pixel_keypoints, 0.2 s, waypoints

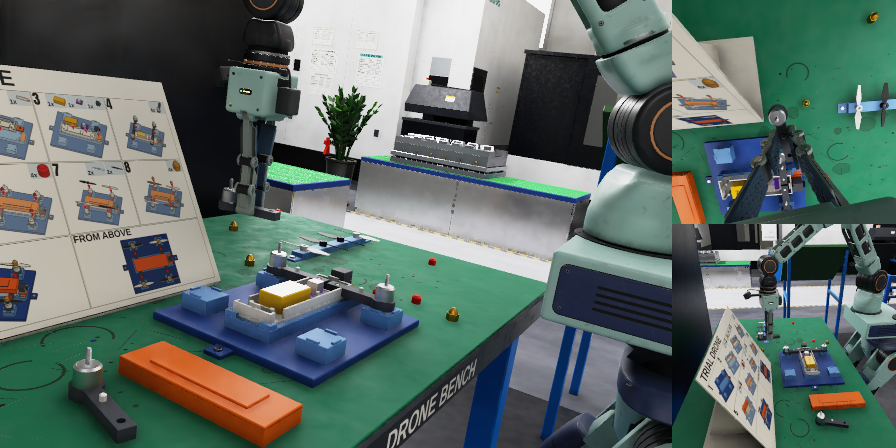R -123 -36 894, -14 97 22, 38 -15 91, 15. Base. Camera 287, 13 -97 -21

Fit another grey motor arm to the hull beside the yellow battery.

R433324431418459435430456430 B500500500
